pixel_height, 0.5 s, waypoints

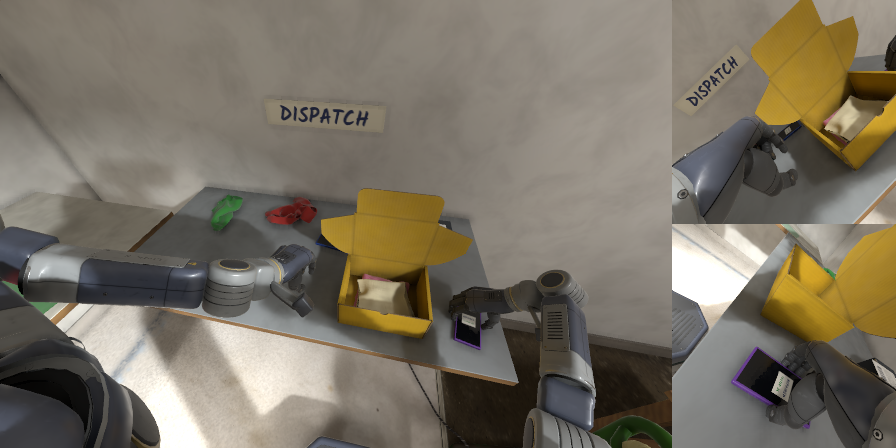R 379 668 324, 0 100 0, -92 0 40, 62, tips 15 9 124, 21 87 125, 4 87 125, -12 87 122, -28 83 109. L -71 480 337, 11 97 21, -43 24 -87, 15, tips 15 -25 124, 16 -69 125, 6 -43 74, -10 -40 66, -21 -39 60. Base. Head 10 42. Camera 682, 0 67 74, 100 0 0

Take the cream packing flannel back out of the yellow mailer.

R469320016500502500508t500494500i500505500m500505500r500505500l500504500 L305277203500500500499t500500500i499500500m500500500r500500500l500500500 B500499500
